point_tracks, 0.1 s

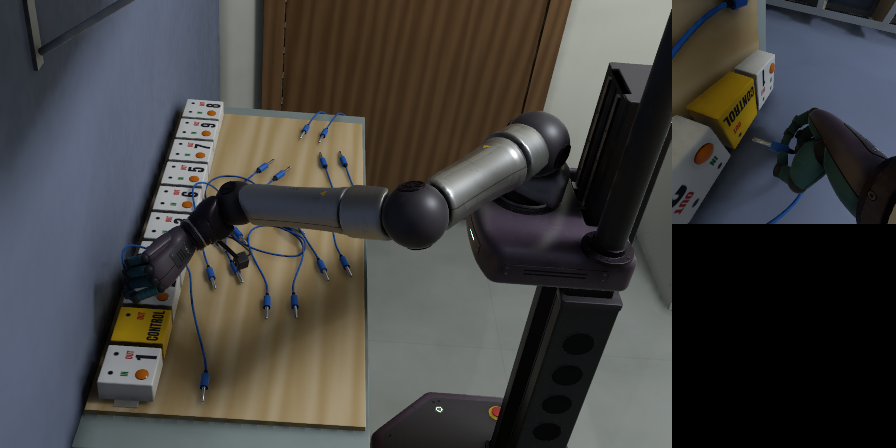R -362 101 1421, -92 27 29, -6 61 -79, 2, tips 18 33 106, 20 56 109, 7 45 63, -10 43 56, -22 42 51. Base. Camera 1111, 7 -79 -61
0: (183.1, 264.3, 1.386)
1: (123.7, 278.3, 1.430)
2: (120.2, 287.0, 1.412)
3: (0.018, 0.033, 0.106)
4: (0.020, 0.056, 0.109)
5: (0.007, 0.045, 0.063)
6: (-0.010, 0.043, 0.056)
7: (-0.022, 0.042, 0.051)
base: (0.000, 0.000, 0.000)

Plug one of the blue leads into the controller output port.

0: (180.1, 270.6, 1.402)
1: (119.6, 285.5, 1.439)
2: (117.0, 293.4, 1.423)
3: (0.018, 0.035, 0.103)
4: (0.020, 0.050, 0.105)
6: (-0.010, 0.043, 0.057)
7: (-0.021, 0.042, 0.051)
